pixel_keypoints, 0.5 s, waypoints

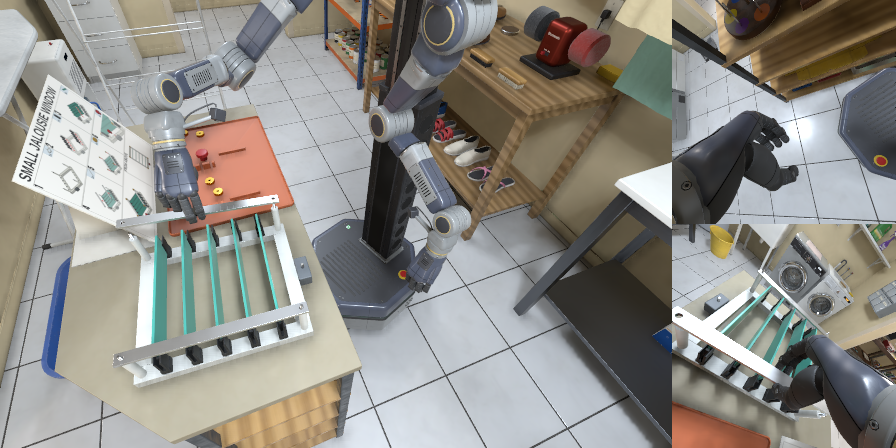R -302 -29 729, -6 66 75, 31 73 -61, 17, tips 16 30 124, 24 62 125, 7 62 125, -10 40 59, -20 38 56. L 250 144 983, 30 37 88, 69 -72 7, 38, tips 15 -20 124, 21 -73 125, 4 -74 125, -12 -74 122, -28 -76 110. Base. Camera 1547, 1 -64 -77

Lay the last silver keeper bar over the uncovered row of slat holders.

R344421507361478502361489514t502517494i498491497m499492497r500500499l501500500 L580555500592559500576585500t500500500i500500501m500500500r500500500l500500500 B500500500
